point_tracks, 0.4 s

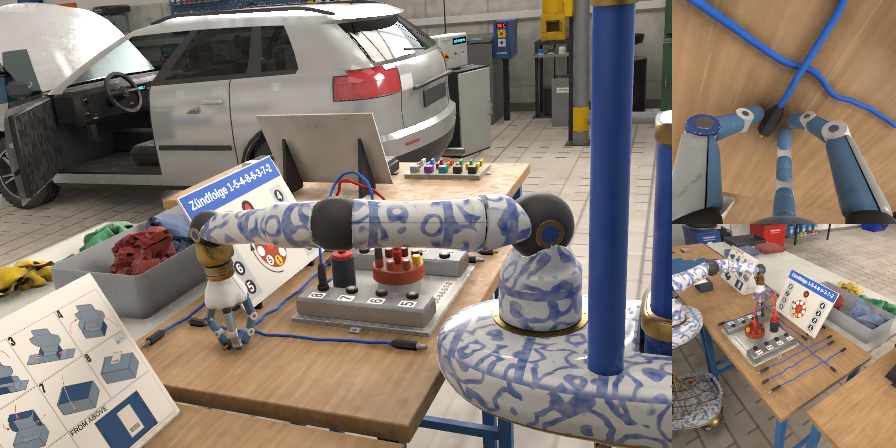R -205 243 1507, 18 93 32, 89 -2 -45, 25, tips 0 -34 145, 12 7 146, -11 7 147. Base. Camera 1496, -9 -95 -30
0: (223.4, 287.5, 1.468)
1: (228.1, 338.8, 1.517)
2: (245.9, 339.8, 1.497)
3: (0.000, -0.034, 0.145)
4: (0.012, 0.007, 0.146)
5: (-0.011, 0.007, 0.147)
base: (0.000, 0.000, 0.000)

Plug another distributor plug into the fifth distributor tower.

0: (223.9, 290.6, 1.470)
1: (231.1, 341.8, 1.516)
2: (245.1, 342.5, 1.500)
3: (0.000, -0.028, 0.147)
4: (0.008, 0.005, 0.146)
5: (-0.007, 0.004, 0.147)
